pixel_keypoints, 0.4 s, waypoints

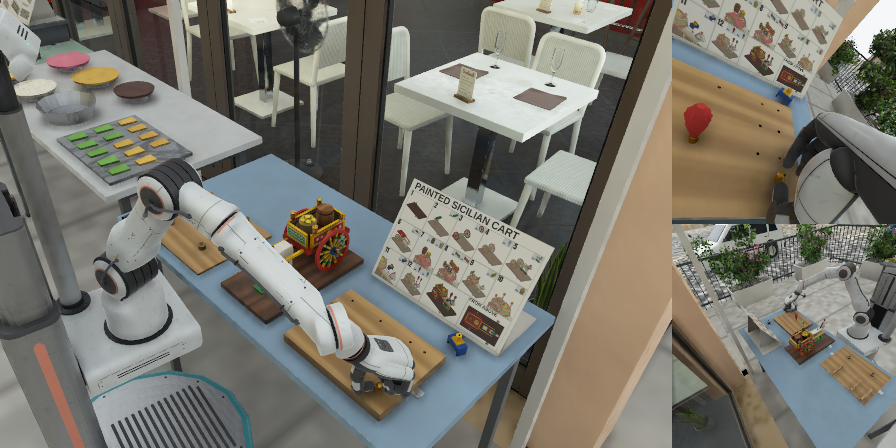R 98 367 1260, -3 81 59, 93 -19 31, 12, tips 25 43 155, 25 91 156, 9 61 105, -14 57 94, -30 56 84. Base. Camera 1048, 3 -81 -59

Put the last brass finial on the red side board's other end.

R547691503537747504547743502t500502500i500499500m500500500r500500499l500500500 B500500500
